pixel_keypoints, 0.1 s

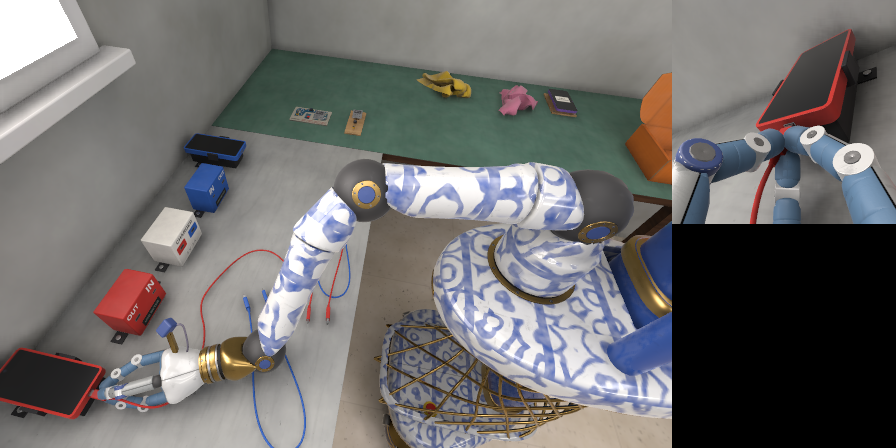R -367 271 533, -97 21 -15, -10 23 97, 3, tips 0 -8 145, 7 4 148, -9 8 146. Base. Camera 1447, 5 -64 -76

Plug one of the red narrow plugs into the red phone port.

R351717500272749505278745496t500505497i498499499m507493496
